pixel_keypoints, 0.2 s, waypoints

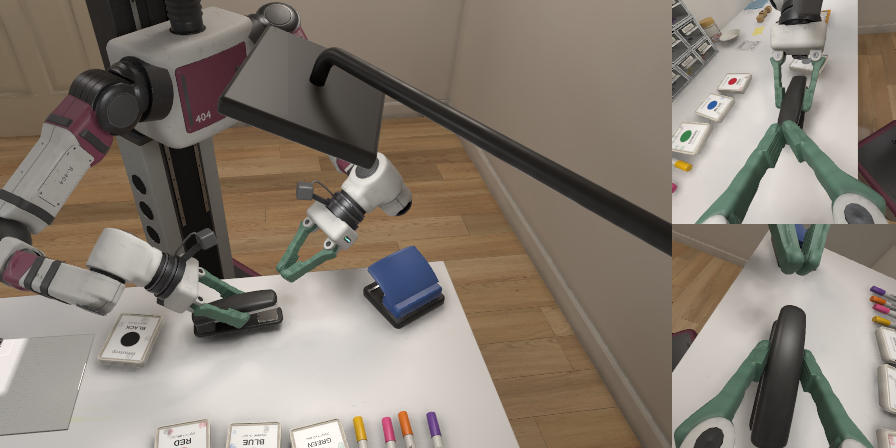R -163 138 865, 72 45 53, 20 59 -78, 32. L -79 76 854, -69 72 2, -55 -54 63, 0. Camera 1477, 1 -77 -64

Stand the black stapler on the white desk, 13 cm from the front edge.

R339586508402618499403640515 L502489500
